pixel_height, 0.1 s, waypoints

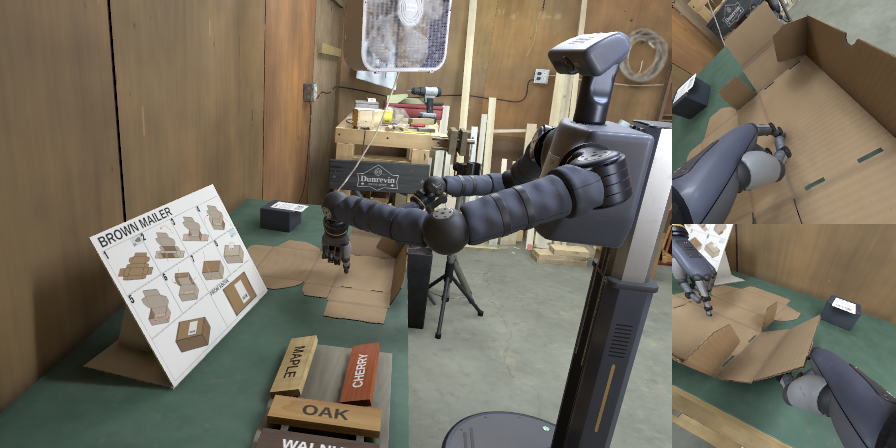R 225 552 1543, -11 91 -40, -99 -8 8, 0, tips 33 78 94, 32 108 122, 5 40 64, -10 38 59, -22 37 55. L 43 556 1247, -3 98 -18, -11 -18 -98, 0, tips 32 -78 95, 29 -108 122, 5 -40 64, -10 -37 59, -22 -37 55. Base. Camera 579, 2 31 95, 100 -6 0

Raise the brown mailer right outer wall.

R393238034501496500500t500500501i499501499m500500500r500500500l500500500 L338282002491501501500t500500500i499510503m500500500r500500500l501500500 B500500499
